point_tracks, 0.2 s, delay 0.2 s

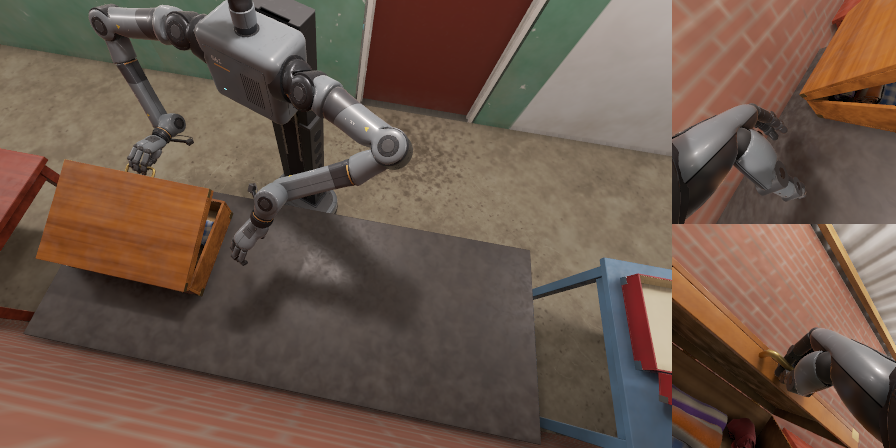R -692 -191 1138, -37 92 14, -8 12 -99, 0, tips 15 51 120, 24 55 124, 6 56 123, -14 58 120. L -275 68 1010, -5 42 90, 70 -63 33, 78, tips 17 0 124, 28 -94 125, 6 -94 125, -17 -94 121. Base. Camera 1999, 3 -39 -92
0: (152.8, 138.4, 1.121)
1: (145.3, 170.3, 1.148)
2: (141.5, 170.1, 1.128)
3: (0.015, 0.051, 0.120)
4: (0.024, 0.055, 0.124)
5: (0.006, 0.056, 0.123)
6: (-0.014, 0.058, 0.120)
10: (241.2, 229.0, 0.902)
11: (261.3, 234.5, 1.027)
12: (237.1, 254.3, 0.994)
13: (0.017, 0.000, 0.124)
14: (0.028, -0.094, 0.125)
15: (0.006, -0.094, 0.125)
16: (-0.017, -0.094, 0.121)
base: (0.000, 0.000, 0.000)

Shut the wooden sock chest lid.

0: (159.7, 142.0, 1.162)
1: (151.5, 172.7, 1.186)
2: (147.9, 172.4, 1.166)
3: (0.023, 0.079, 0.101)
4: (0.022, 0.034, 0.113)
5: (0.006, 0.048, 0.120)
6: (-0.013, 0.055, 0.118)
10: (241.1, 228.7, 0.901)
11: (261.2, 234.2, 1.026)
12: (237.0, 254.0, 0.994)
13: (0.017, 0.001, 0.124)
